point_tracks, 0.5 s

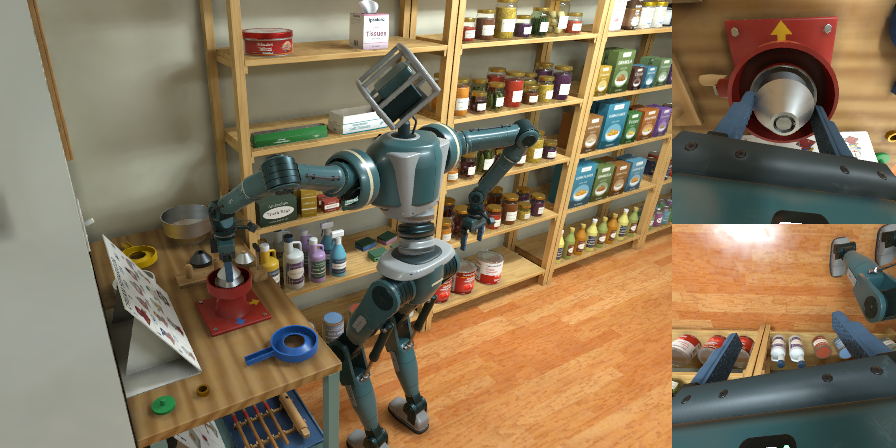R 555 77 2080, 0 90 44, -72 30 -62, 110. L -326 145 1545, 0 90 44, 24 42 -87, 68. Base. Camera 1751, 0 -89 -45
0: (474.1, 215.2, 2.027)
1: (479.1, 236.6, 2.120)
2: (461.5, 247.0, 2.039)
10: (224.1, 235.6, 1.492)
11: (228.8, 278.1, 1.506)
12: (227.0, 263.5, 1.583)
base: (0.000, 0.000, 0.000)

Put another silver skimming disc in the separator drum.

0: (474.1, 215.2, 2.027)
1: (479.1, 236.6, 2.120)
2: (461.5, 246.9, 2.039)
10: (225.0, 241.4, 1.501)
11: (229.5, 282.7, 1.520)
12: (227.9, 269.8, 1.587)
